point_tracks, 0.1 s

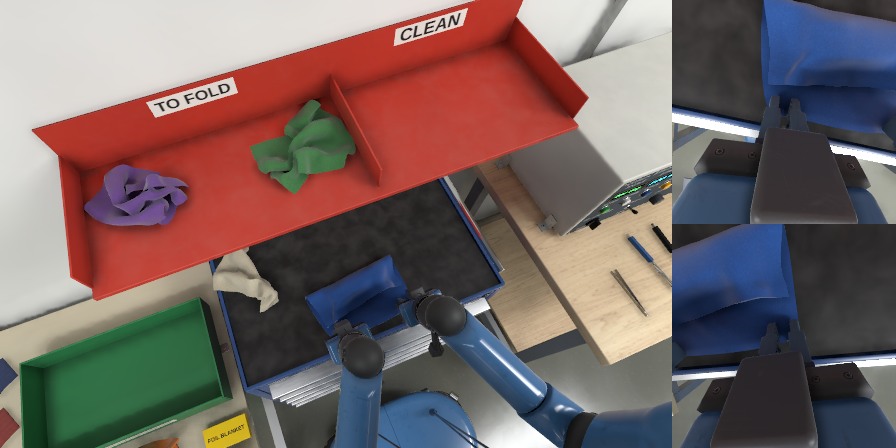R 174 191 986, -15 7 99, 91 -38 17, 17. L 14 260 955, -16 7 98, 90 -39 18, 15. Base. Camera 991, -2 -44 -90
0: (424.3, 307.7, 0.868)
1: (399.3, 304.1, 0.983)
2: (412.7, 297.8, 0.989)
10: (350.9, 344.0, 0.837)
11: (347.3, 329.6, 0.958)
12: (334.2, 336.0, 0.952)
base: (0.000, 0.000, 0.000)

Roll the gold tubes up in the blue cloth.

0: (422.4, 307.7, 0.872)
1: (398.7, 304.4, 0.988)
2: (411.0, 298.6, 0.993)
10: (350.9, 343.2, 0.841)
11: (347.2, 329.3, 0.962)
12: (335.3, 335.1, 0.956)
